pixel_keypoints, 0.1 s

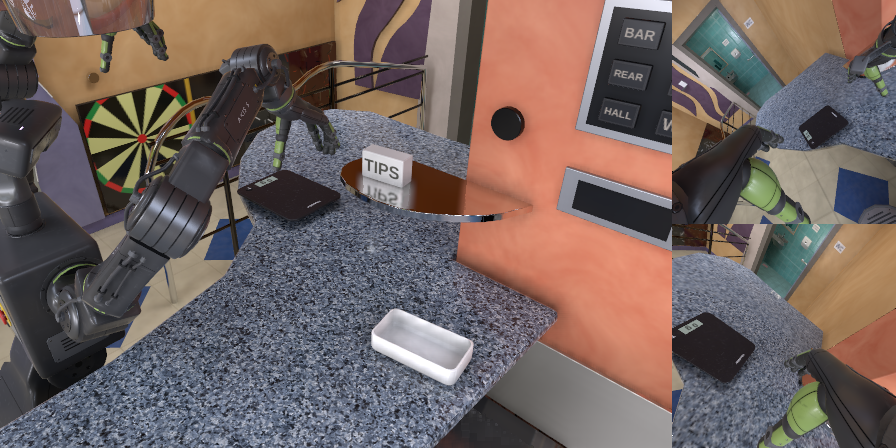R -69 -133 1017, -1 84 54, 69 -39 61, 96, tips 15 -12 123, 21 106 124, 4 106 125, -13 107 122, -28 104 102. L -384 -313 1001, 2 85 53, -72 38 -58, 96, tips 15 12 123, 21 -106 124, 4 -106 125, -13 -107 122, -28 -104 102. Camera 637, -2 -85 -53

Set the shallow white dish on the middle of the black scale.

R472320455449428454492398462 L284154500271264500327246500
